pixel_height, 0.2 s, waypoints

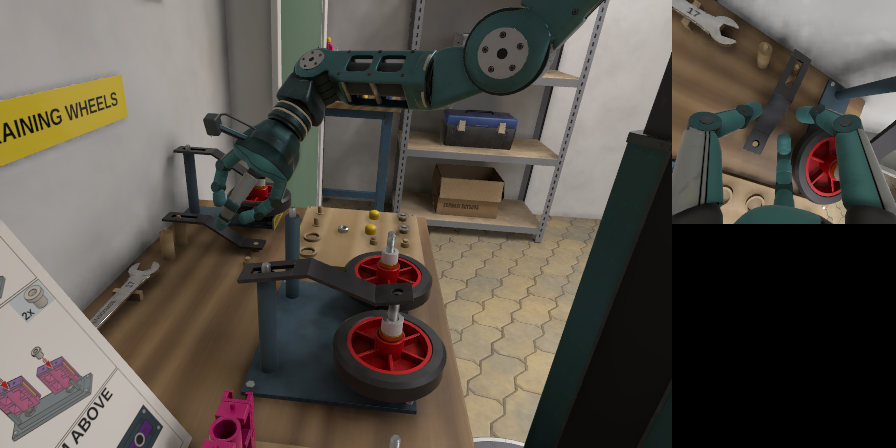R -150 279 615, -54 84 5, 10 0 100, 43, tips 0 -38 153, 22 13 152, -22 13 153. Base. Camera 329, 2 43 90, 100 -4 0

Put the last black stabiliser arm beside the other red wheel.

R230210048500500500499t500500500i500500500m500500500 B500500500
